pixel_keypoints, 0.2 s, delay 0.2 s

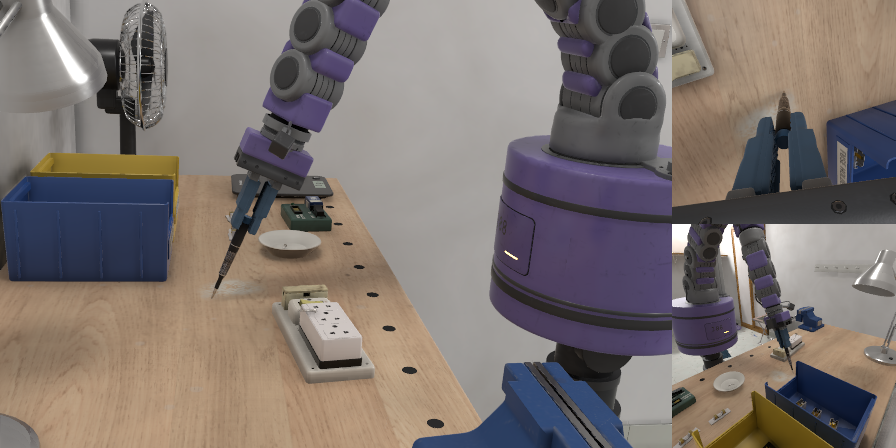R -128 -4 1082, -42 89 19, -88 -35 -31, 14. Base. Camera 443, 6 -95 -29

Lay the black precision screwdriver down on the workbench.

R408362537402486516382479519 B500500500
